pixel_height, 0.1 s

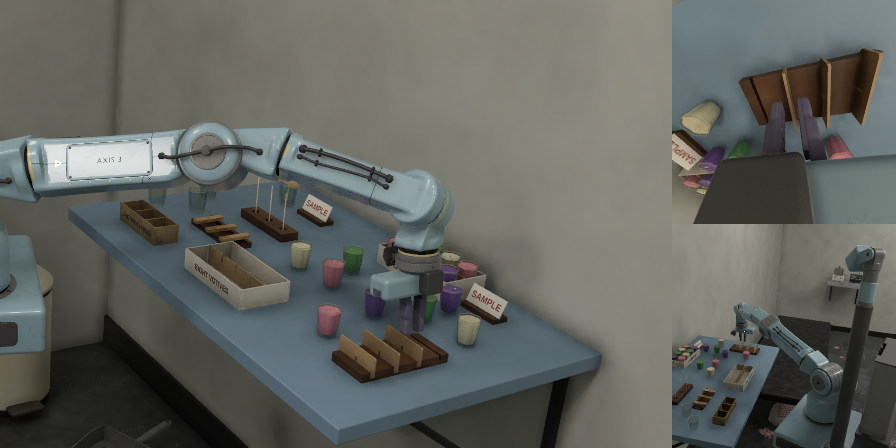R 205 738 1568, 8 99 -11, -82 0 -57, 14. Base. Camera 806, 4 35 94, 99 -11 0

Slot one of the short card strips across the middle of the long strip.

R414327060 B500500500
